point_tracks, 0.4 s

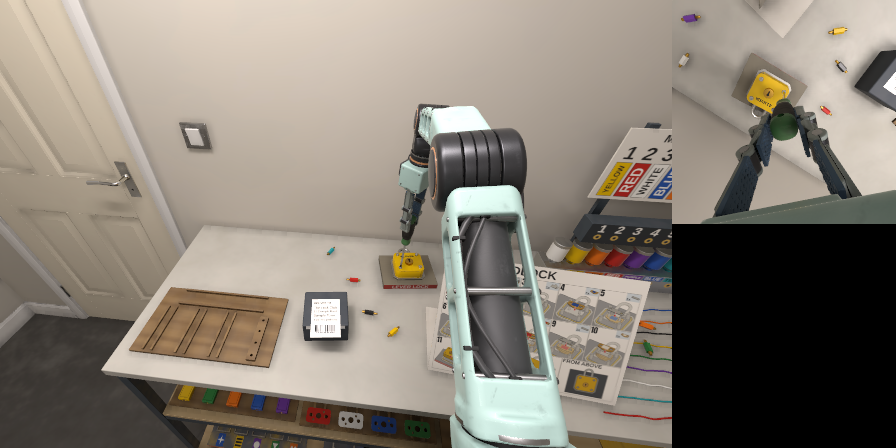R 204 -9 838, -1 77 64, -69 45 -56, 31. Base. Camera 774, 0 -77 -63
0: (417.1, 182.6, 0.761)
1: (414.1, 215.8, 0.852)
2: (403.8, 224.1, 0.824)
base: (0.000, 0.000, 0.000)

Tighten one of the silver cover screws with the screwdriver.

0: (418.6, 174.3, 0.747)
1: (411.8, 211.1, 0.830)
2: (409.5, 215.0, 0.817)
